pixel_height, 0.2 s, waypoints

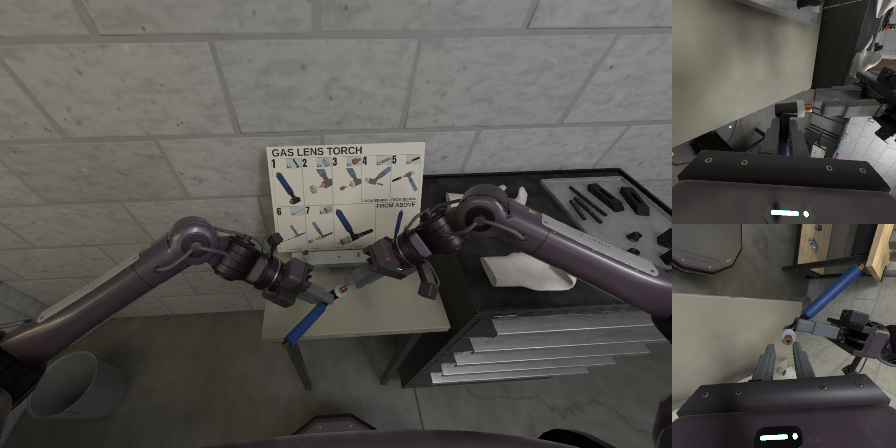R 41 509 282, -70 71 -8, -68 -70 -22, 25. L -24 534 252, 76 64 -9, 64 -77 -2, 13. Base. Camera 651, 0 75 66, 100 0 0

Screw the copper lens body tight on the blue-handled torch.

R356277135539481497493 L321298118514510499488 B500500500
